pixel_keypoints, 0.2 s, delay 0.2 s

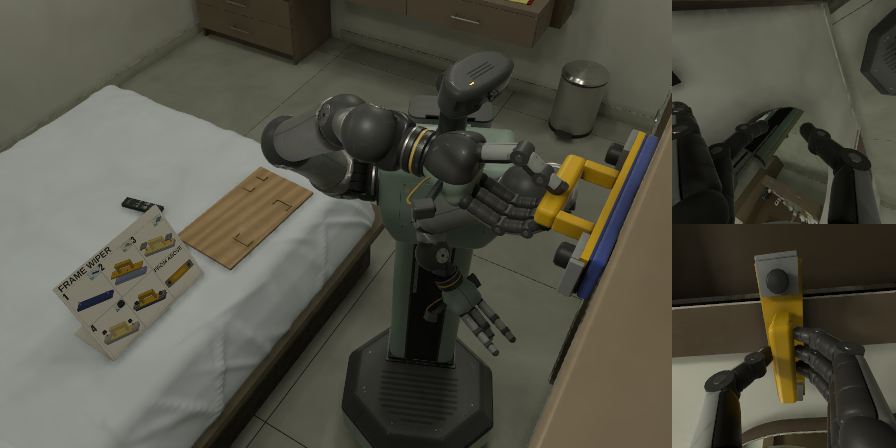R 241 -30 694, 84 37 -39, 2 70 72, 20, tips 0 -20 145, 23 18 146, 0 18 146, -23 19 146. L 336 244 1402, 54 77 33, -27 -22 94, 36, tips 0 28 145, 23 -101 131, 0 -26 146, -23 -102 129. Base. Camera 1648, -3 -70 -72

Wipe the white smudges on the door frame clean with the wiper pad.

R611442532706483542701505526t500524489i500488496m500485495r500487496 L620599500637649502651665497t500500500i500498498m500500500r500500500 B500500500
